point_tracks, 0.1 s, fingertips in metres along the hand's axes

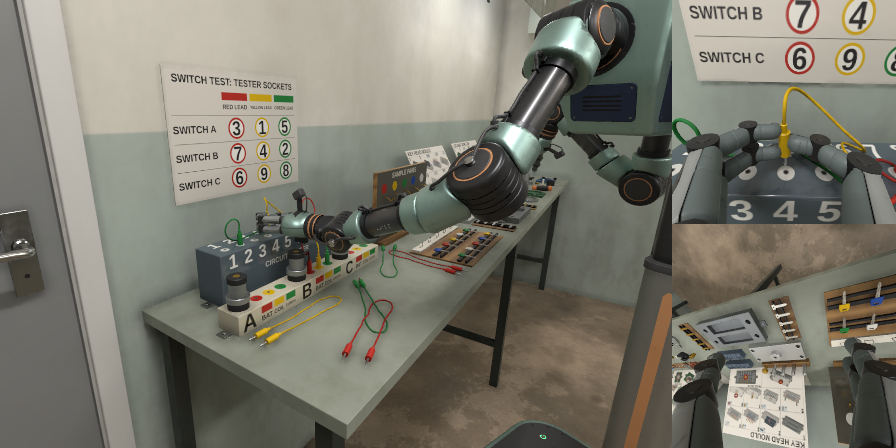R 649 -174 1333, -11 74 66, -78 35 -52, 126, tips 0 -75 146, 12 74 147, -12 74 147. L -175 -15 953, -81 -13 57, 59 -19 79, 5, tips 0 12 129, 12 -11 130, -12 -10 130. Base. Camera 420, 1 -96 -28
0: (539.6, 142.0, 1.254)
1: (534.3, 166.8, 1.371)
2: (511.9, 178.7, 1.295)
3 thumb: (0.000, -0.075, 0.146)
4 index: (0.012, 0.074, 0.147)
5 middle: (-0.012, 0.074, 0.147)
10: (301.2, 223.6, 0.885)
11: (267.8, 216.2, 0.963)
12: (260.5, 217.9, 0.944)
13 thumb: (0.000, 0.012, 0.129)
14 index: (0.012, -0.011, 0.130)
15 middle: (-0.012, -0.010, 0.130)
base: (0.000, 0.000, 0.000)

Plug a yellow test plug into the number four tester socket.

0: (539.6, 142.0, 1.254)
1: (534.2, 166.9, 1.371)
2: (511.9, 178.7, 1.295)
10: (301.5, 226.4, 0.887)
11: (267.5, 218.2, 0.963)
12: (261.6, 219.7, 0.947)
13 thumb: (0.000, 0.001, 0.123)
14 index: (0.012, -0.002, 0.125)
15 middle: (-0.012, -0.001, 0.125)
